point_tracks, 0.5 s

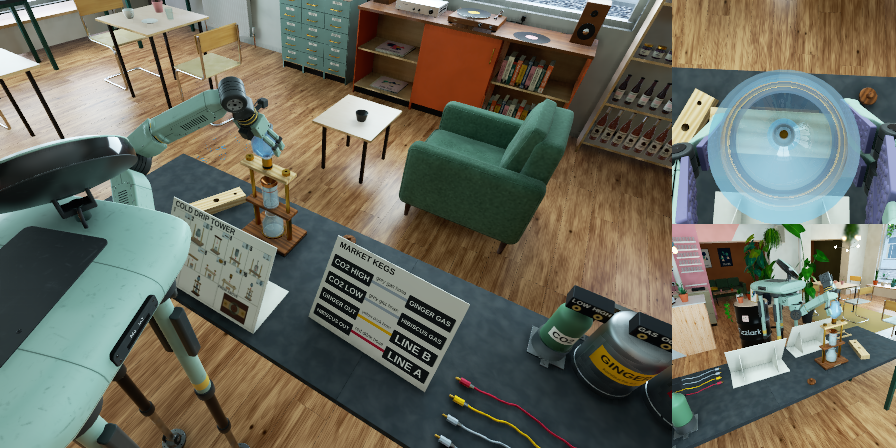R -226 -257 1201, 19 34 92, 88 36 -31, 89. Base. Camera 1073, 5 -72 -69
0: (250.9, 122.0, 1.091)
1: (252.1, 138.9, 1.218)
2: (279.4, 148.8, 1.184)
base: (0.000, 0.000, 0.000)

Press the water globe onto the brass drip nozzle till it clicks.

0: (251.7, 124.3, 1.099)
1: (254.0, 141.5, 1.225)
2: (278.8, 150.5, 1.193)
